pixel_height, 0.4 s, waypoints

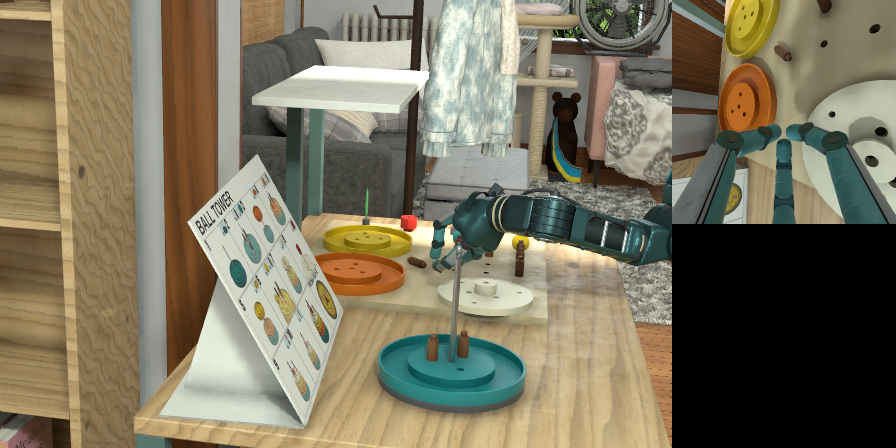R 199 507 1617, -48 72 50, 52 69 -50, 8, tips 0 -13 152, 10 6 152, -10 6 152. Base. Camera 585, 1 27 96, 100 -3 0

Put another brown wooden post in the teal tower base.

R425247067510508511520t500490500i510505500m491506500 B500500500
